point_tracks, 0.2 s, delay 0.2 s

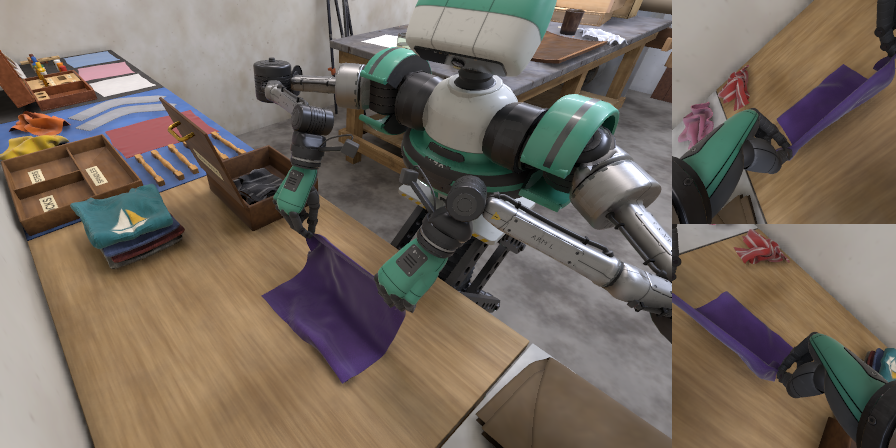R -51 13 783, 24 69 68, -63 65 -43, 0, tips 15 47 121, 16 56 124, 7 45 63, -10 43 56, -22 42 51. L 107 124 650, 12 61 78, 84 -48 25, 0, tips 15 -43 123, 17 -53 124, 6 -46 62, -10 -43 56, -22 -42 51. Base. Camera 641, 0 -78 -63
0: (291.9, 185.3, 0.701)
1: (313.4, 225.9, 0.788)
2: (307.1, 232.2, 0.779)
3: (0.015, 0.047, 0.121)
4: (0.016, 0.056, 0.124)
5: (0.007, 0.045, 0.063)
6: (-0.010, 0.043, 0.056)
7: (-0.022, 0.042, 0.051)
10: (397.4, 257.3, 0.556)
11: (401.4, 291.9, 0.652)
12: (392.1, 298.0, 0.647)
13: (0.015, -0.043, 0.123)
14: (0.017, -0.053, 0.124)
15: (0.006, -0.046, 0.062)
16: (-0.010, -0.043, 0.056)
17: (-0.022, -0.042, 0.051)
base: (0.000, 0.000, 0.000)

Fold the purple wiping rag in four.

0: (278.6, 172.4, 0.665)
1: (297.4, 220.5, 0.747)
2: (290.3, 226.3, 0.737)
3: (0.022, 0.080, 0.099)
4: (0.025, 0.018, 0.099)
6: (-0.010, 0.043, 0.055)
7: (-0.021, 0.041, 0.052)
10: (388.0, 245.0, 0.521)
11: (387.9, 289.3, 0.612)
12: (377.9, 295.0, 0.606)
13: (0.022, -0.083, 0.097)
14: (0.026, -0.015, 0.097)
16: (-0.010, -0.043, 0.055)
17: (-0.021, -0.042, 0.051)
